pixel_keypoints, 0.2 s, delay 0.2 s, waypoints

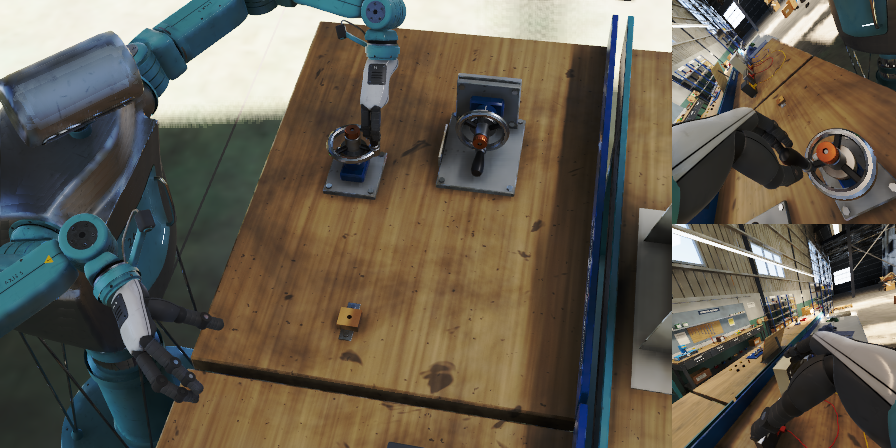R -170 169 1290, 88 45 19, -15 62 -77, 96, tips 15 -12 123, 21 106 124, 4 106 125. L 74 -193 1961, 6 64 76, 12 -76 64, 30, tips 16 -24 125, 23 -70 125, 6 -70 125. Base. Camera 1507, -7 -66 -75

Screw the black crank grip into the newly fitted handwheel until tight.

R283633500379647500356744500 L535274505536333503539356504t499500500i500499500m500500500 B500500500
